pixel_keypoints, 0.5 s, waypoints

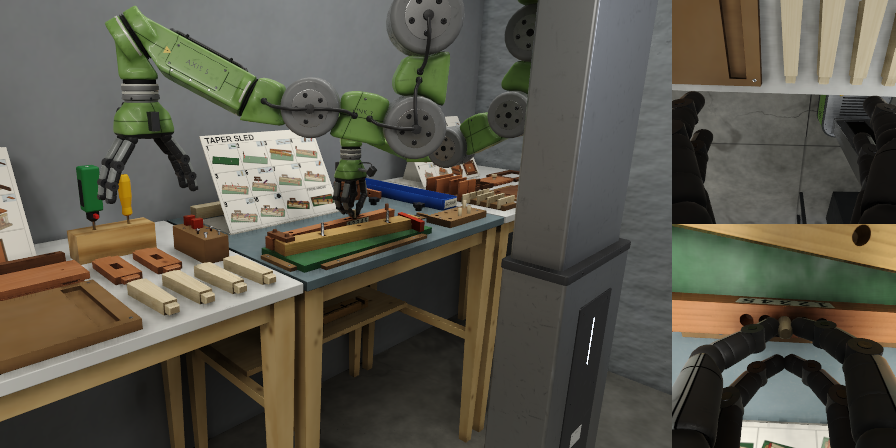R 40 -40 1499, -1 96 27, -67 19 -72, 8, tips 19 -10 147, 18 13 146, -18 6 147, -18 -6 147. L -329 -63 917, -1 96 27, 73 -18 66, 126, tips 18 74 147, 18 -74 147, -18 -74 147, -18 74 147. Base. Camera 436, 1 -96 -27

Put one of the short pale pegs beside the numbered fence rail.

R513409497518470502508473494t500491500i500510500m500512500r500488500 L309342501352437500272453500 B500500500
